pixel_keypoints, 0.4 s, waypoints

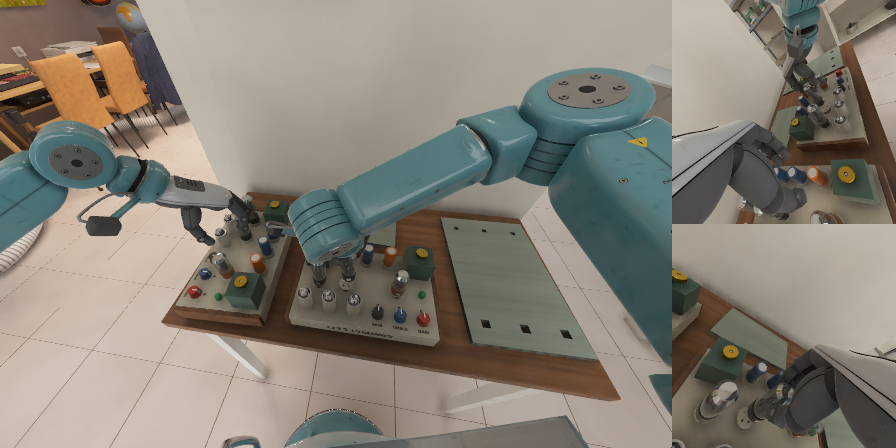R 27 67 473, 0 69 72, 52 -62 59, 23, tips 15 27 124, 21 65 126, 4 64 125. L -216 19 447, -1 68 73, -85 38 -36, 45, tips 15 -17 124, 21 -77 125, 4 -77 125. Base. Head -6 47. Camera 552, 0 -69 -73

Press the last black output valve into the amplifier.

R512494505506561514514546495t502520494i499486496m500494498 L363439500370524498408502502t500500500 B500500500
